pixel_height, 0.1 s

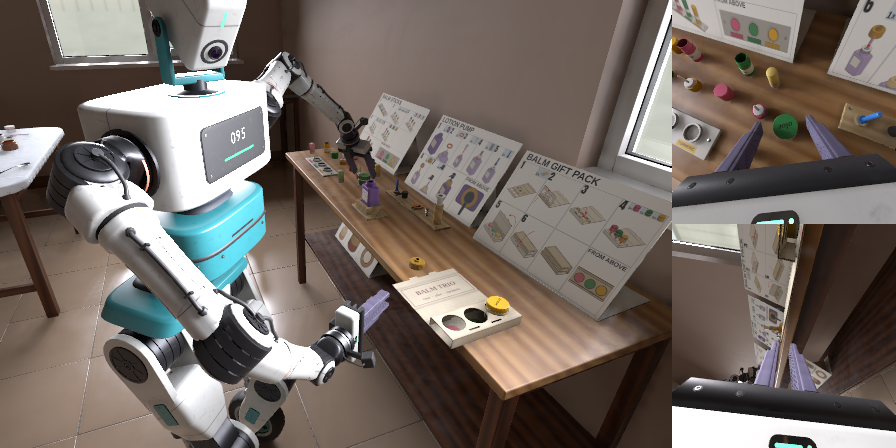R 117 628 808, 59 0 80, 0 100 1, 19. L 115 574 1554, 32 86 40, 78 -1 -62, 80. Base. Camera 628, 0 46 89, 100 -1 0

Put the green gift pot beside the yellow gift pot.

R381299000 L363174044500500500460 B500500500
